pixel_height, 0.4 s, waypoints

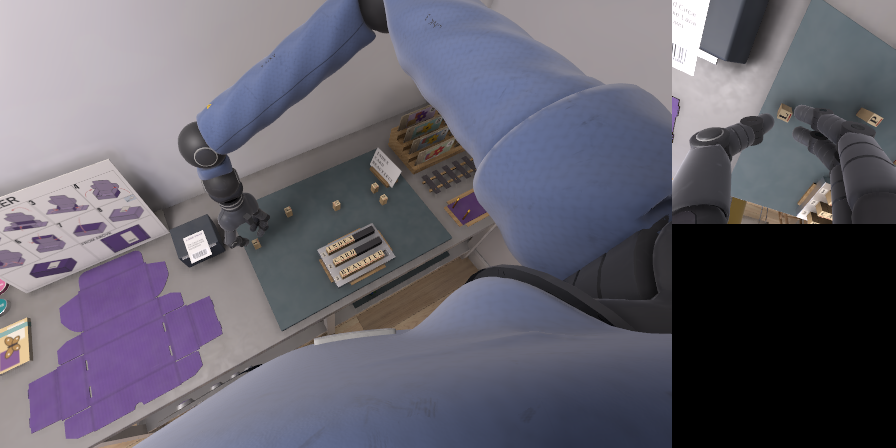R -251 807 415, 0 100 1, 62 -1 79, 24, tips 0 -24 177, 15 22 178, -15 22 178. Head -19 60. Camera 897, 0 87 49, 100 0 0

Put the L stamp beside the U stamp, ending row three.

R251237069500500500499t500500500i500499500m500501500 E500499
